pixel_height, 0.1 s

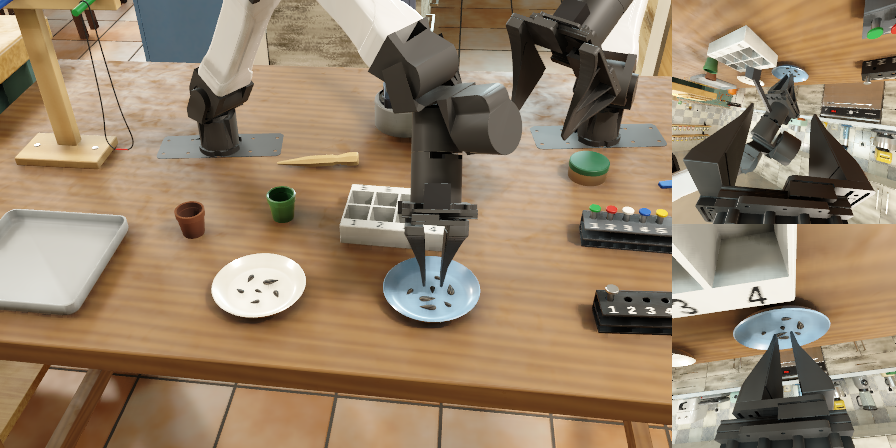R 90 574 636, -5 83 -56, 100 0 -10, 17. L 235 448 780, -61 60 -51, 64 -1 -77, 75. Camera 598, -3 61 79, 100 4 0

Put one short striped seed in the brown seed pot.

R432277023 L541118150500500500499
